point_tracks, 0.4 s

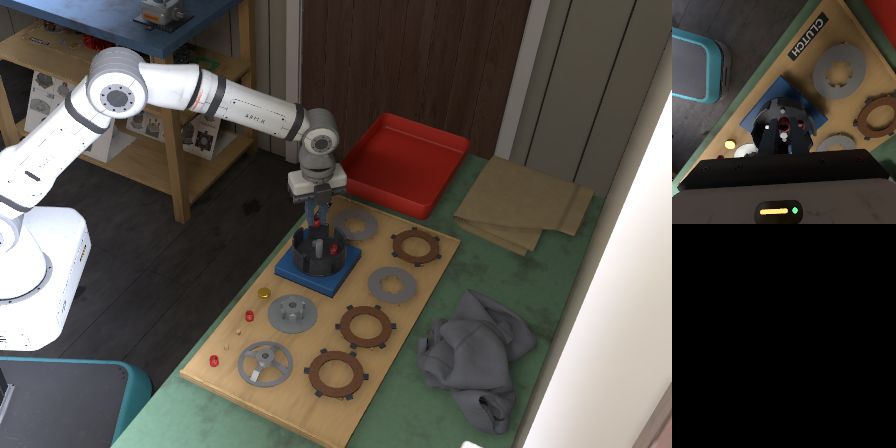R -41 -13 1577, -4 72 69, 94 -21 27, 15. Base. Camera 1188, 5 -73 -68
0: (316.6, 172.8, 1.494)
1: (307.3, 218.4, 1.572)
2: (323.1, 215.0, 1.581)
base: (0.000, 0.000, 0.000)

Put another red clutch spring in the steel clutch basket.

0: (316.7, 178.8, 1.499)
1: (308.6, 223.9, 1.578)
2: (321.9, 220.4, 1.587)
